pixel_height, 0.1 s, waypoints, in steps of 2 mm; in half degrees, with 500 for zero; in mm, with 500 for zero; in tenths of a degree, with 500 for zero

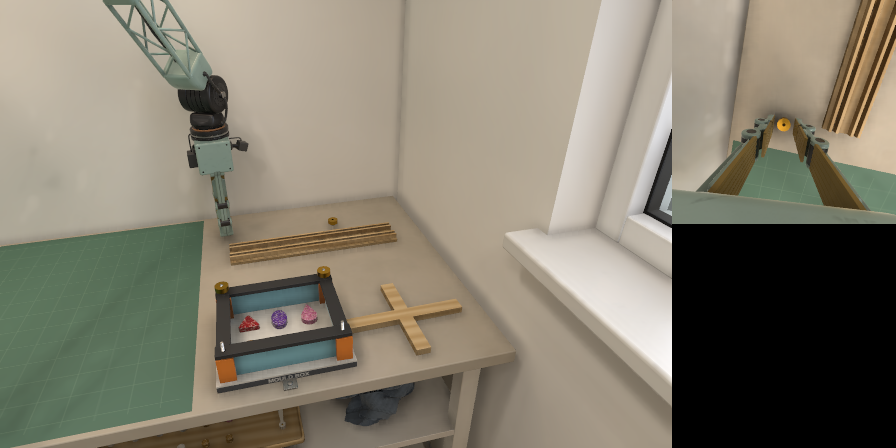R -311 569 1046, 0 100 0, 31 0 -95, 39. Base. Camera 1404, -1 48 87, 100 3 0

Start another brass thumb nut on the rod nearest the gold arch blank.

R224223415500500500500 B500500500
